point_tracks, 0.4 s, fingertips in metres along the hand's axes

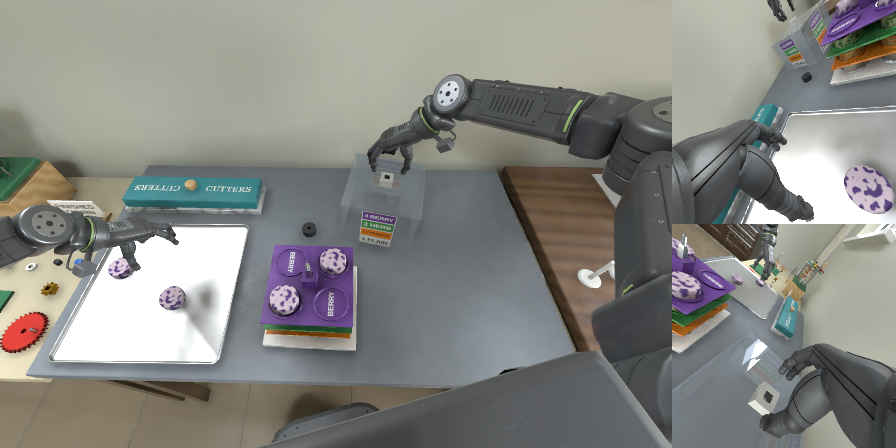R 123 -129 677, 0 60 80, -97 -19 14, 53, tips 13 7 105, 20 72 106, 6 72 105, -8 34 55, -18 33 50. L -391 62 637, 0 60 80, -63 62 -46, 74, tips 13 4 104, 20 -83 106, 5 -83 106, -9 -34 55, -18 -32 50. Base. Camera 656, 0 -60 -80
0: (397.1, 121.3, 0.581)
1: (404.1, 169.4, 0.672)
2: (372.6, 164.3, 0.682)
3 thumb: (0.013, 0.007, 0.105)
4 index: (0.020, 0.072, 0.106)
5 middle: (0.006, 0.072, 0.105)
6 ring: (-0.008, 0.034, 0.055)
7 little: (-0.018, 0.033, 0.050)
10: (121.6, 217.6, 0.541)
11: (133.5, 266.6, 0.615)
12: (173.4, 237.4, 0.659)
13 thumb: (0.013, 0.004, 0.104)
14 index: (0.020, -0.083, 0.106)
15 middle: (0.005, -0.083, 0.106)
16 ring: (-0.009, -0.034, 0.055)
17 little: (-0.018, -0.032, 0.050)
base: (0.000, 0.000, 0.000)

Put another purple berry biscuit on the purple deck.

0: (397.0, 121.4, 0.581)
1: (404.1, 169.5, 0.673)
2: (372.4, 164.4, 0.683)
3 thumb: (0.013, 0.006, 0.104)
5 middle: (0.005, 0.072, 0.105)
10: (74.5, 224.4, 0.574)
11: (93.6, 272.2, 0.646)
12: (129.4, 240.2, 0.696)
14 index: (0.020, -0.084, 0.106)
